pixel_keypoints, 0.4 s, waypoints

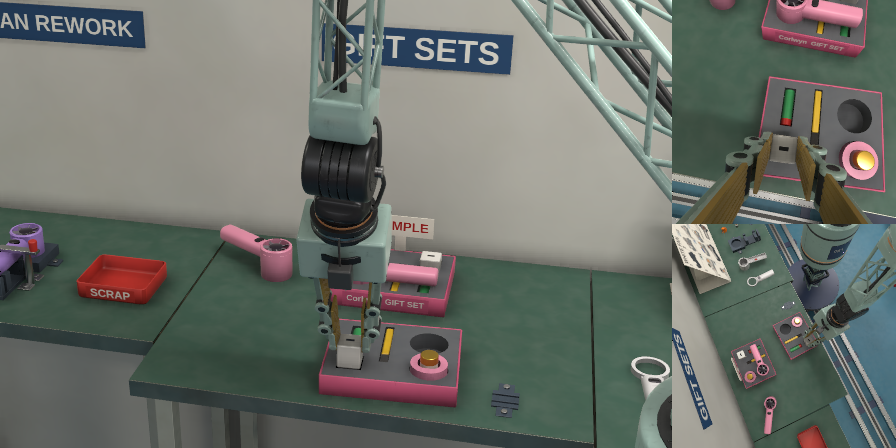R 21 164 1514, 4 70 71, 99 7 -13, 35. Base. Camera 890, 1 -90 -43

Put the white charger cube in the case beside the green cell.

R510600506497675505529680506 B500500500
